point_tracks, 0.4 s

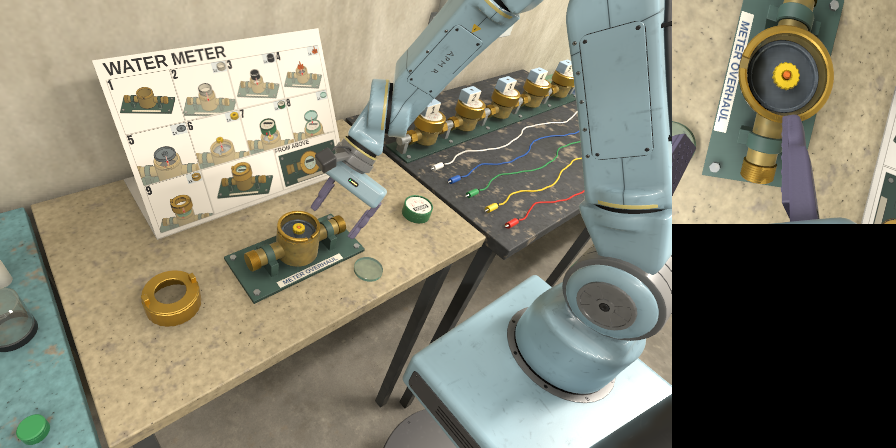R -27 -32 717, -57 77 29, -79 -61 7, 67. Camera 579, 11 -71 -69
0: (360.6, 145.9, 0.683)
1: (339.8, 219.9, 0.714)
2: (299.1, 188.9, 0.720)

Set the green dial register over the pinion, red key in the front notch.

0: (367.9, 142.8, 0.670)
1: (362.8, 209.6, 0.745)
2: (316.4, 197.4, 0.718)
